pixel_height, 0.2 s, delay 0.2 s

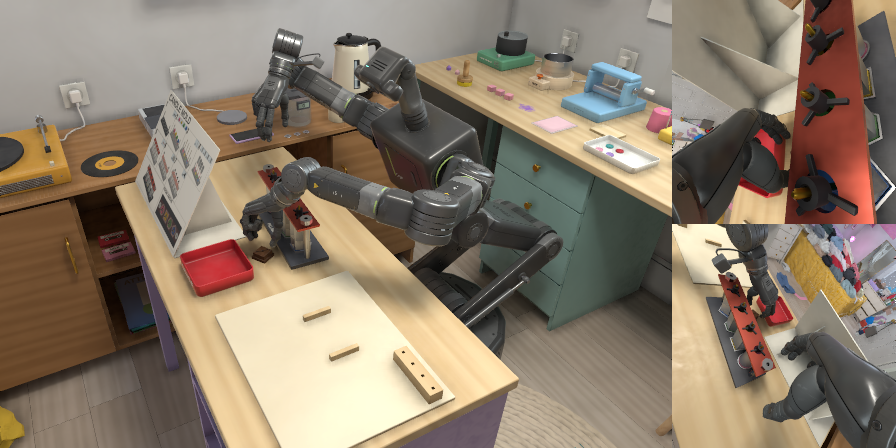R -160 661 1401, 0 100 0, -45 0 -89, 80, tips 15 0 125, 24 94 125, 7 94 125, -10 40 66, -21 39 60. L -177 821 1126, -11 98 -19, 86 -1 -52, 44, tips 15 -17 124, 24 -77 126, 7 -77 125, -10 -40 66, -21 -39 60. Base. Camera 878, 0 57 82, 100 0 0

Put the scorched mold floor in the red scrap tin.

R275128216500500500501t500500500i500500500m500500500r500500499l500500499 L261239052499499501501t500500500i500500500m500500500r500500500l500500500 B500500500
